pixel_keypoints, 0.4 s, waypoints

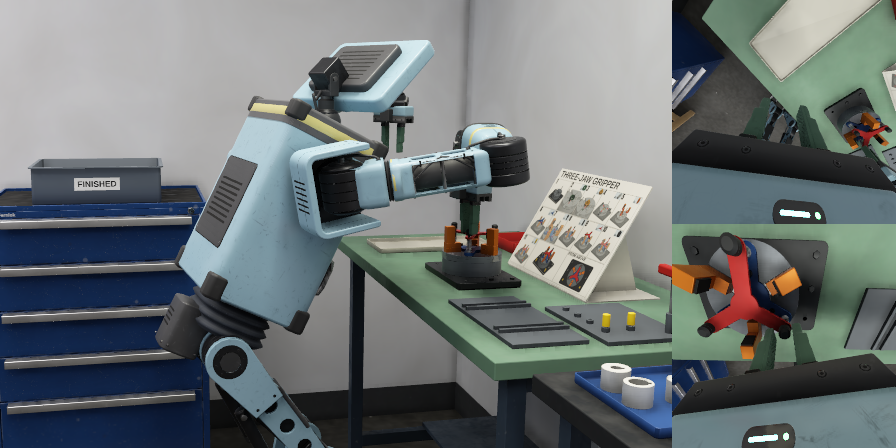R 329 11 2052, -1 99 17, 47 15 -87, 24. L 164 -221 2407, -1 99 17, 77 12 -62, 38. Base. Camera 487, 1 -99 -17

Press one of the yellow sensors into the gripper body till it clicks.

R634422497627492497638496497 L556323500 B500500500
